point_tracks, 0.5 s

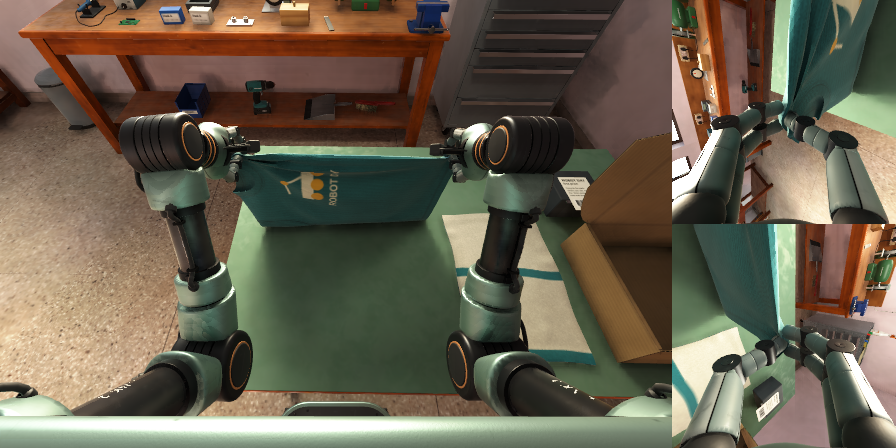R 233 -135 597, 0 -17 99, 0 -99 -17, 0, tips 0 -5 142, 12 6 144, -12 6 145. L -197 -137 599, 6 -17 98, 4 99 17, 0, tips 0 7 143, 12 -9 145, -12 -8 145. Base. Head 0 54. Camera 675, 0 -58 -81
0: (481.0, 151.2, 0.479)
1: (451.9, 160.3, 0.599)
2: (452.6, 150.0, 0.595)
3: (0.000, -0.005, 0.142)
4: (0.012, 0.006, 0.144)
5: (-0.012, 0.006, 0.145)
10: (208.1, 150.0, 0.481)
11: (236.9, 159.4, 0.601)
12: (236.0, 149.1, 0.597)
13: (0.000, 0.007, 0.143)
14: (0.012, -0.009, 0.145)
15: (-0.012, -0.008, 0.145)
base: (0.000, 0.000, 0.000)
head: (0.001, 0.949)

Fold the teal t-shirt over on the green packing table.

0: (479.3, 179.3, 0.485)
1: (450.8, 185.1, 0.605)
2: (451.3, 175.1, 0.602)
3: (0.000, 0.017, 0.128)
4: (0.012, -0.012, 0.135)
5: (-0.012, -0.013, 0.134)
10: (208.7, 159.6, 0.484)
11: (237.5, 167.8, 0.604)
12: (236.5, 157.6, 0.600)
13: (0.000, -0.015, 0.128)
14: (0.012, 0.012, 0.135)
15: (-0.012, 0.012, 0.135)
